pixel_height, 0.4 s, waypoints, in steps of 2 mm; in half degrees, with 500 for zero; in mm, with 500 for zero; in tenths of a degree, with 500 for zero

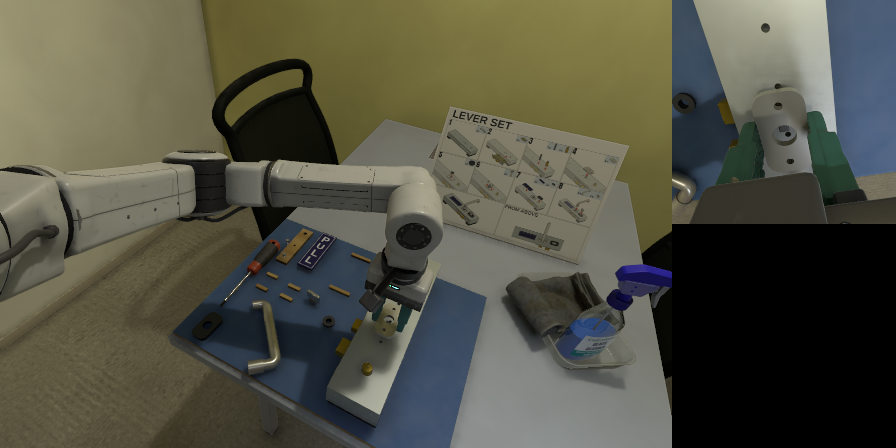R 127 542 390, 1 100 1, 89 0 -46, 36. Base. Camera 1415, 4 65 76, 100 -6 0

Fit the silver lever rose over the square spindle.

R386324423500500500464 B500500500
